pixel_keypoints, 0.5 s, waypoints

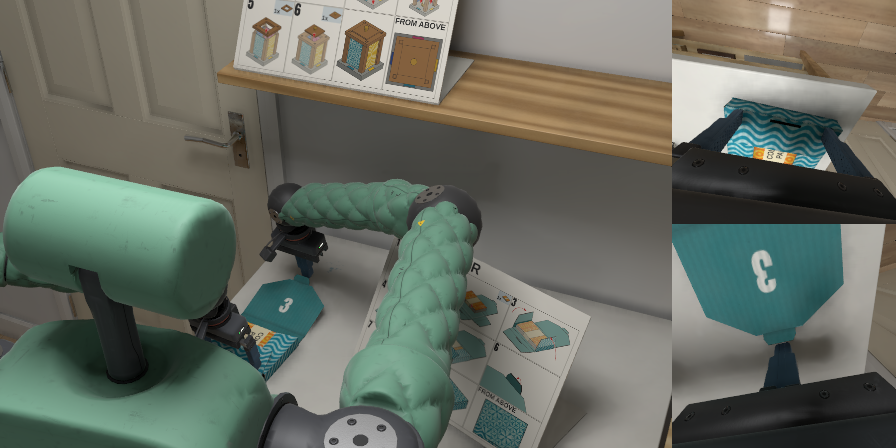R -63 104 1965, 15 69 71, -86 -26 44, 0. L -208 257 1773, 16 69 71, -86 -26 44, 110. Base. Camera 2065, -5 -81 -58

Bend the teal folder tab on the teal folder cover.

R457524500471582500464578500 L380640502369680502421711502 B500500500
